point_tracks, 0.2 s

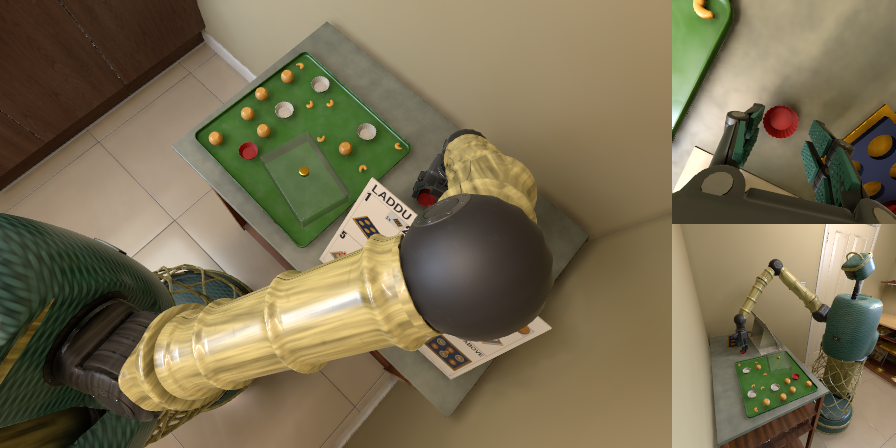R 244 -77 948, -4 28 96, 89 44 -9, 60. Base. Camera 930, 4 -28 -96
0: (446.2, 173.6, 0.832)
1: (416.5, 185.8, 0.951)
2: (445.3, 199.3, 0.944)
base: (0.000, 0.000, 0.000)

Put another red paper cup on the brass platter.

0: (445.2, 174.3, 0.837)
1: (415.7, 186.5, 0.956)
2: (444.4, 199.9, 0.948)
